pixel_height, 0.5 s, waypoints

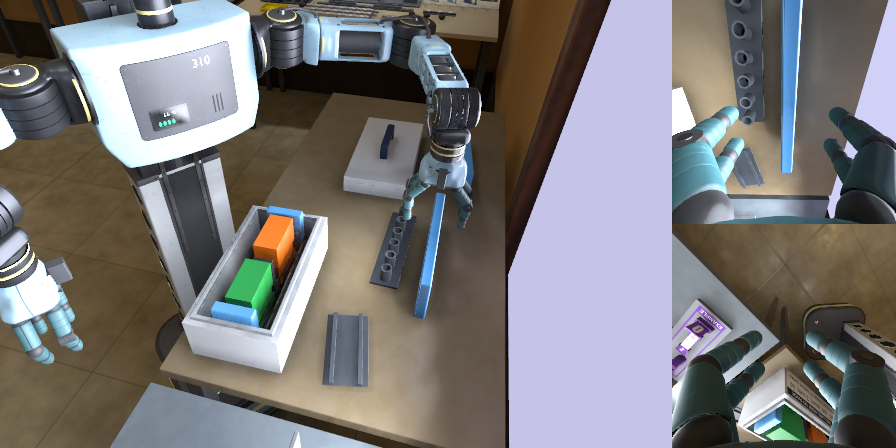R -395 544 376, 0 100 0, -56 0 83, 41, tips 19 -29 131, 19 29 131, -19 29 131, -19 -29 131. L 193 572 677, -1 100 -1, 97 0 -26, 87, tips 18 51 131, 19 -52 131, -19 -51 131, -19 51 131. Base. Camera 735, 0 66 75, 100 0 0

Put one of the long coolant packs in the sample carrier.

R056334190i500500500m500500500r500500500 L438211159500500499499i500500500m500500500r500500500 B500500500
